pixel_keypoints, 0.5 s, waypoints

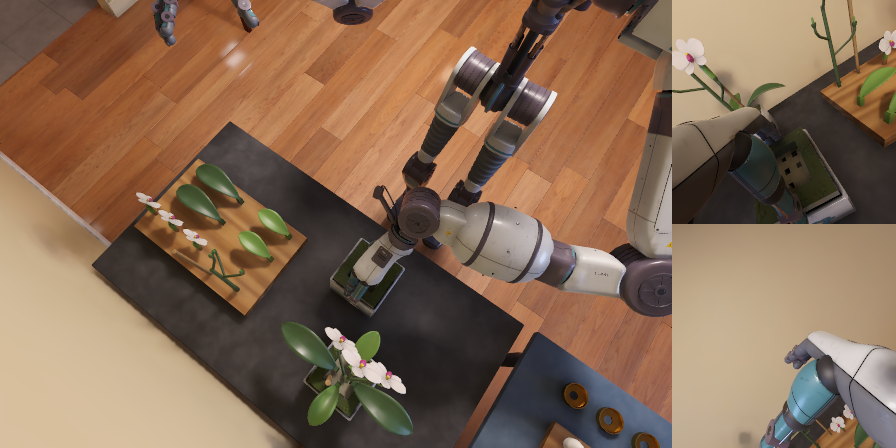R -219 -346 704, 25 97 -8, -96 23 -19, 119, tips 21 -14 152, 30 130 154, 6 130 155. L 77 119 1011, -3 31 95, 61 -75 26, 119, tips 21 14 152, 29 -127 154, 6 -126 154. Base. Camera 1147, 0 -32 -95

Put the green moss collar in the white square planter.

R358122499t500500500 L534555506544542504514600507t500482504i500508502m500506500 B500500500
